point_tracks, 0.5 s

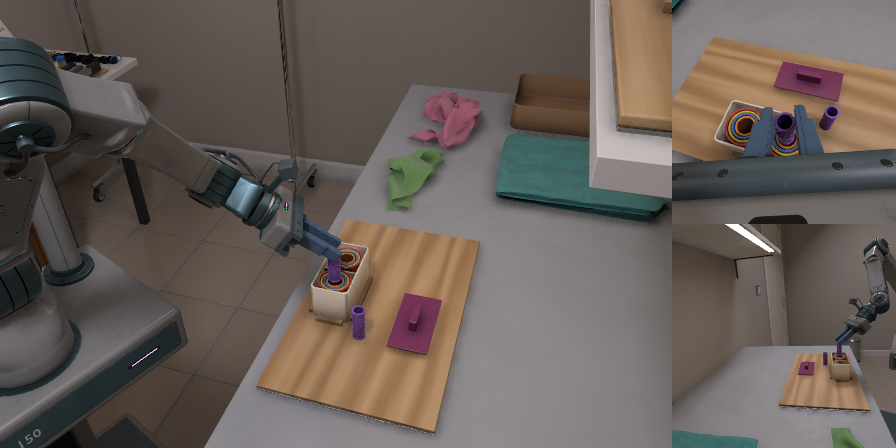R -6 39 991, 80 47 36, 3 58 -81, 21. Camera 761, -4 -81 -59
0: (269.6, 211.6, 0.948)
1: (331.1, 239.2, 1.008)
2: (331.7, 254.4, 0.975)

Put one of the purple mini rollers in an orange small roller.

0: (272.4, 233.1, 0.973)
1: (332.4, 259.9, 1.030)
2: (332.8, 273.1, 1.002)
